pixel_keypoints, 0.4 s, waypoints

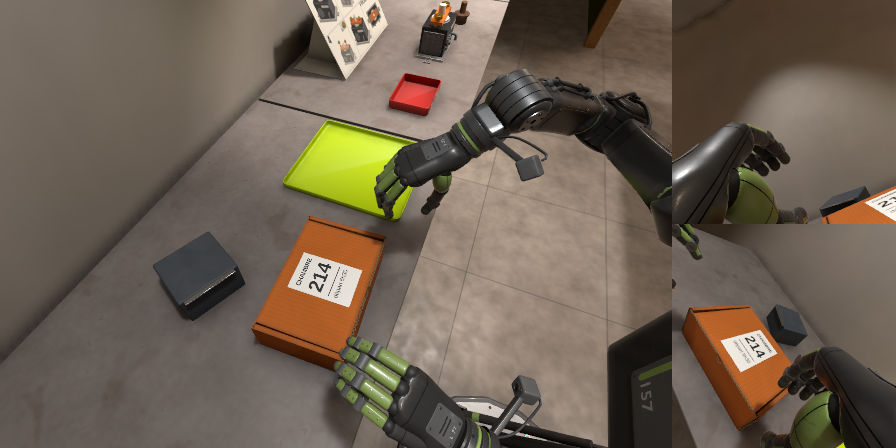R 121 -26 603, -11 62 77, -98 4 -17, 50, tips 15 14 124, 21 79 125, 4 79 125, -13 80 122, -27 82 109. L 35 177 470, -72 -23 65, 39 64 66, 50, tips 15 -14 124, 21 -79 125, 4 -80 125, -12 -80 121, -27 -82 109. Base. Camera 645, -2 -61 -79

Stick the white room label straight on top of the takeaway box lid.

done
